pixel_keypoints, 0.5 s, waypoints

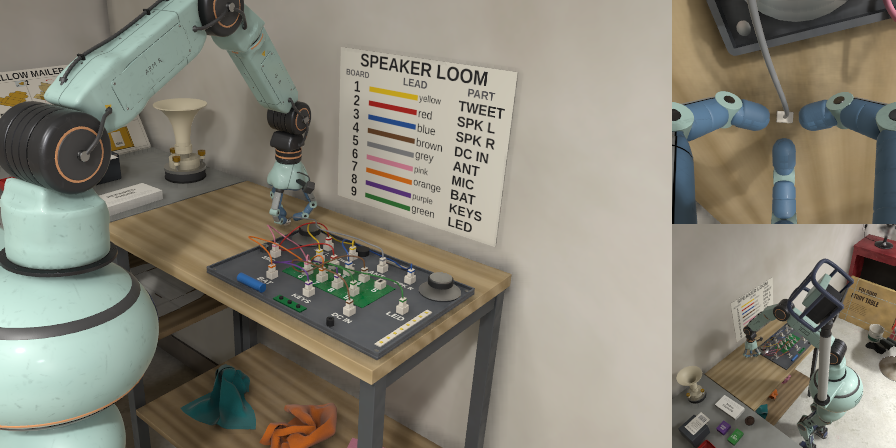R -114 -9 1517, -5 90 43, -100 -1 -10, 25, tips 0 -20 132, 18 10 132, -17 10 132. Base. Camera 603, 2 -92 -39

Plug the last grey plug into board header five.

R452428503458500502442498504t500505500i496498500m504498500 B500500500
